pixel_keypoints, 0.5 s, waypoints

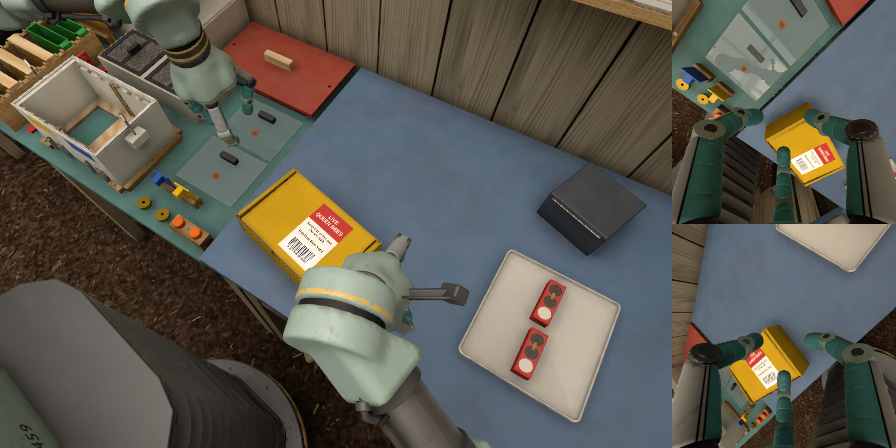R 66 76 560, 26 0 96, -44 89 12, 54, tips 0 -35 147, 30 17 146, -31 18 147. L -178 -173 698, 13 40 91, 72 -67 19, 54, tips 0 35 147, 30 -18 147, -31 -18 147. Base. Camera 1524, -5 -47 -88

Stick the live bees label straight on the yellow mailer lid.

done
